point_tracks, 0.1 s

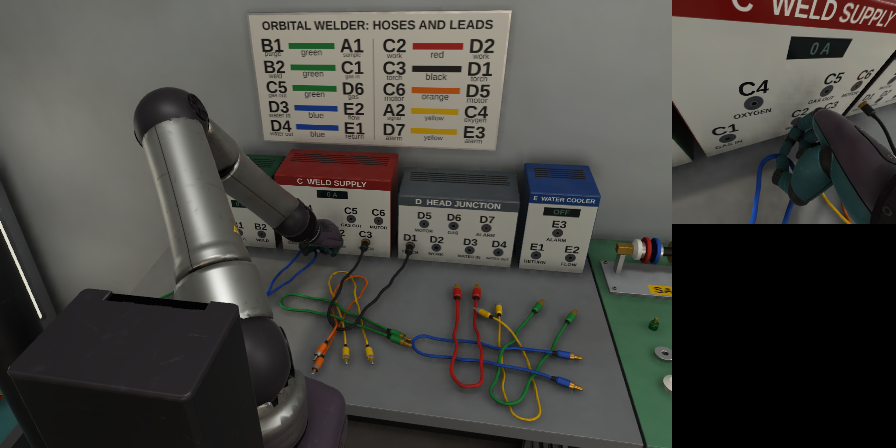R -49 64 1277, -20 62 76, 80 -35 49, 0, tips 18 37 107, 20 52 108, 6 44 65, -10 42 58, -21 41 52. Base. Camera 761, -5 -85 -53
0: (323.4, 218.4, 1.186)
1: (310.5, 251.8, 1.272)
2: (317.5, 248.6, 1.282)
3: (0.018, 0.037, 0.107)
4: (0.020, 0.052, 0.108)
5: (0.006, 0.044, 0.065)
6: (-0.010, 0.042, 0.058)
7: (-0.021, 0.041, 0.052)
base: (0.000, 0.000, 0.000)

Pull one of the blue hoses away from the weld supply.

0: (318.3, 208.9, 1.162)
1: (303.9, 244.2, 1.246)
2: (311.0, 241.3, 1.256)
3: (0.018, 0.044, 0.103)
4: (0.020, 0.047, 0.105)
5: (0.006, 0.044, 0.064)
6: (-0.010, 0.043, 0.057)
7: (-0.021, 0.042, 0.051)
